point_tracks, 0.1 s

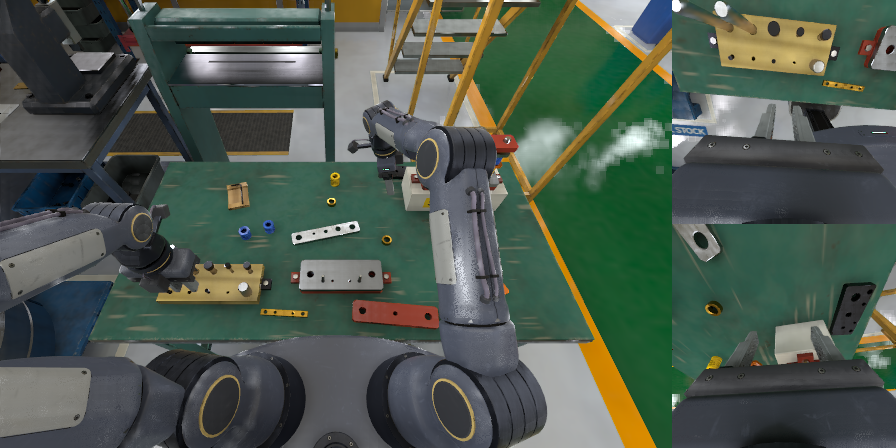R 166 -133 867, 26 55 79, 8 -83 55, 76. L -315 129 589, 0 56 83, 100 0 1, 24. Base. Head 0 56. Camera 764, 0 -56 -83
0: (384.5, 150.0, 0.772)
1: (389.6, 191.6, 0.840)
2: (388.8, 168.4, 0.893)
10: (153.7, 258.5, 0.490)
11: (194.7, 284.6, 0.589)
12: (173.6, 284.7, 0.589)
base: (0.000, 0.000, 0.000)
head: (0.000, 0.979)

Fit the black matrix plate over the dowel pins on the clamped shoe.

0: (384.4, 149.8, 0.773)
1: (389.6, 191.4, 0.842)
2: (388.8, 168.2, 0.895)
10: (154.2, 257.8, 0.491)
11: (195.1, 284.0, 0.591)
12: (174.0, 284.1, 0.590)
base: (0.047, 0.013, 0.004)
